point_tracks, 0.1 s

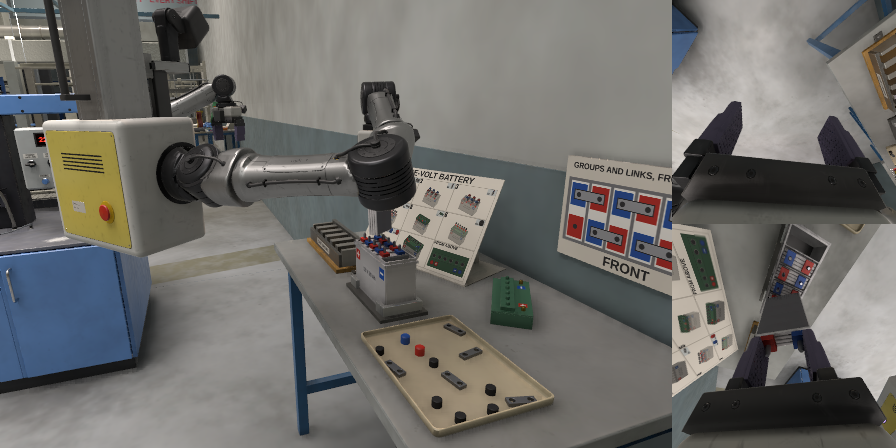R 99 -117 1024, 3 96 27, -61 24 -76, 45. L -378 -308 1535, 3 96 27, 84 12 -52, 94. Base. Camera 477, -3 -96 -27
0: (376.9, 121.3, 0.991)
1: (384.3, 171.4, 1.049)
2: (369.6, 175.5, 1.000)
10: (224.9, 100.9, 1.502)
11: (239.9, 136.4, 1.505)
12: (216.9, 135.9, 1.565)
base: (0.000, 0.000, 0.000)

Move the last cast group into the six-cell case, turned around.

0: (379.9, 120.1, 0.980)
1: (387.0, 171.2, 1.033)
2: (372.8, 174.6, 0.993)
10: (225.2, 100.7, 1.503)
11: (240.2, 136.2, 1.506)
12: (217.2, 135.6, 1.566)
